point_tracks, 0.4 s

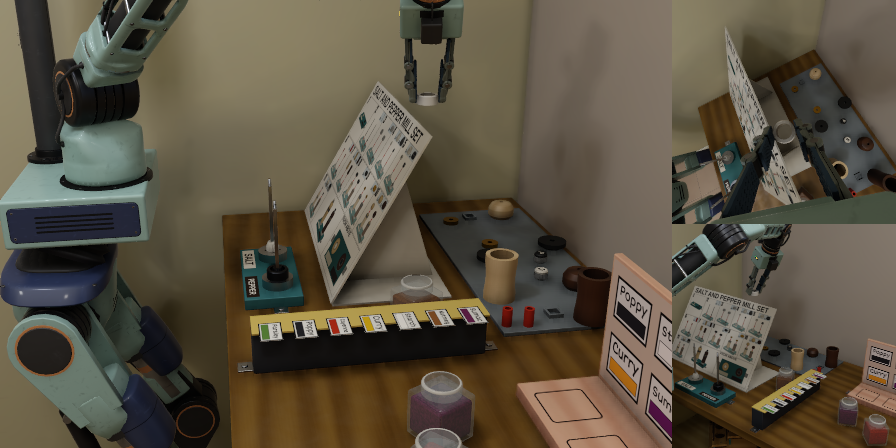R 155 -229 1326, 6 65 76, 100 0 -8, 36. Base. Camera 599, -1 -93 -36
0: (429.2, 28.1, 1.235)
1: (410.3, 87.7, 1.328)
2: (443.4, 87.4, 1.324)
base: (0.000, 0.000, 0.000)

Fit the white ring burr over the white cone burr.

0: (391.5, 33.0, 1.241)
1: (366.3, 93.0, 1.326)
2: (394.4, 91.2, 1.337)
